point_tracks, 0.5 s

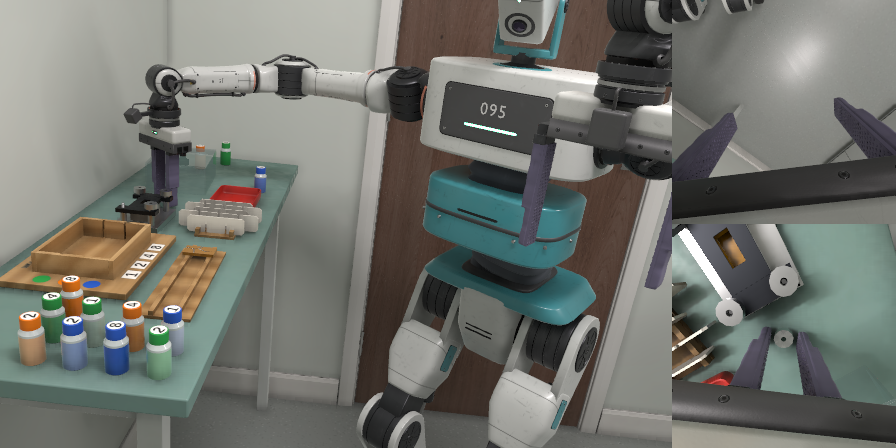R -380 -57 1335, -8 93 35, -76 -28 59, 34. L 276 32 653, -9 94 34, 73 29 -61, 128. Base. Camera 457, 9 -94 -34
0: (163.9, 144.7, 1.293)
1: (172.0, 200.5, 1.319)
2: (157.8, 194.2, 1.351)
10: (614.4, 144.6, 0.612)
11: (659.2, 275.7, 0.608)
12: (524.2, 231.7, 0.698)
base: (0.000, 0.000, 0.000)

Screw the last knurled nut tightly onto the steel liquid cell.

0: (164.2, 147.7, 1.295)
1: (167.4, 201.3, 1.331)
2: (162.1, 198.9, 1.343)
10: (614.5, 144.6, 0.612)
11: (659.3, 275.7, 0.608)
12: (524.3, 231.7, 0.698)
